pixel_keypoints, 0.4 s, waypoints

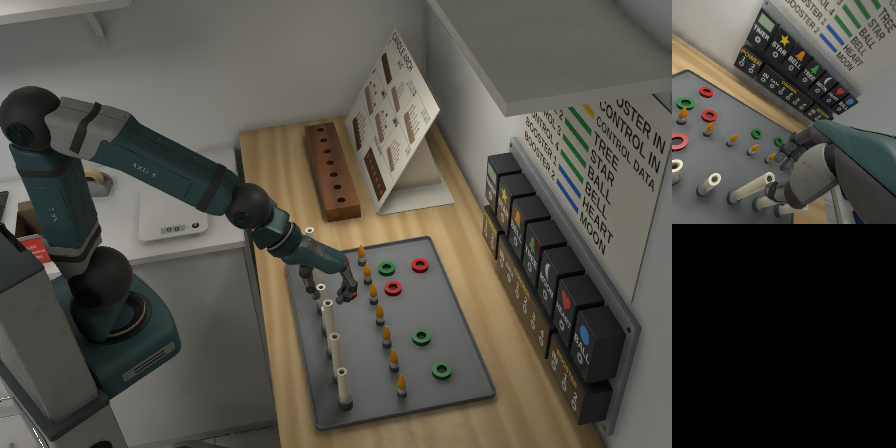R -14 124 1354, 7 77 64, 99 4 -16, 28, tips 15 25 125, 24 68 125, 6 68 125. Base. Camera 1131, -7 -77 -64

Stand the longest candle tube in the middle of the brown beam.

R488555519481626518504628519t500503499i499500500m500500500 B500500500
